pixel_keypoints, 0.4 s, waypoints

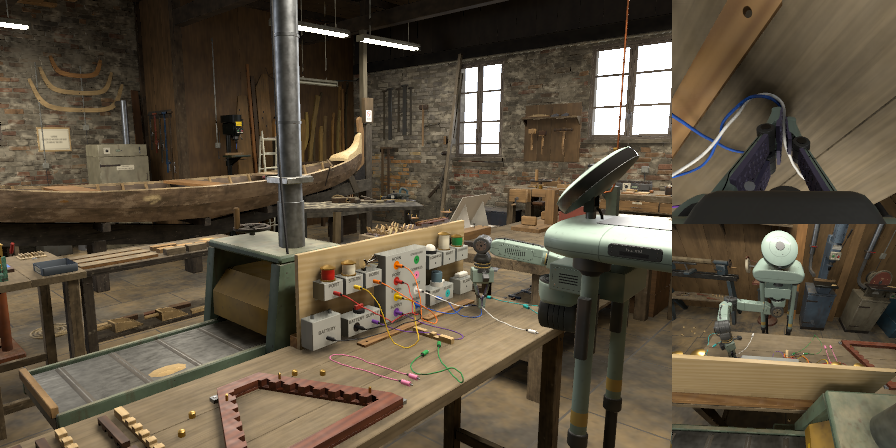R 590 322 2089, 2 99 16, 100 -1 -8, 3. Base. Camera 698, -2 -99 -16

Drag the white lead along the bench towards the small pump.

R637573503635616502637616503
